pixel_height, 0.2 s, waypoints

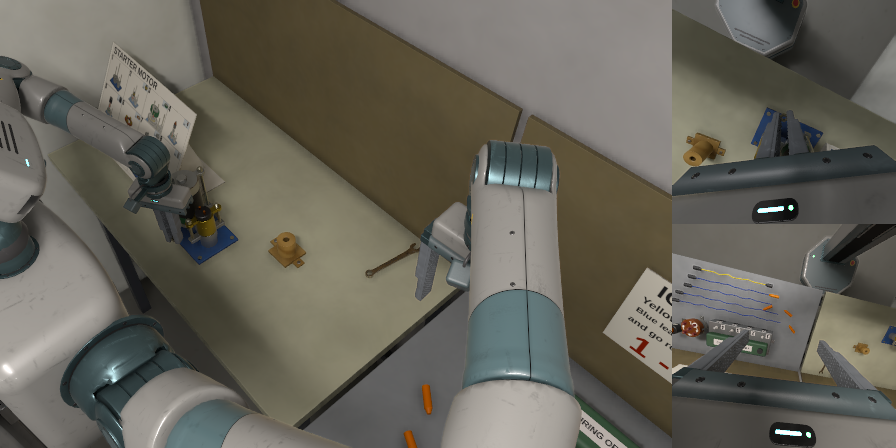R 173 666 406, 0 100 0, -72 0 69, 128. L -381 1100 901, 1 100 0, -97 1 24, 12. Base. Camera 1202, 0 76 65, 100 -1 0

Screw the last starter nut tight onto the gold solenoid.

R465320537500500500500 L177210172499476501489 B500501500
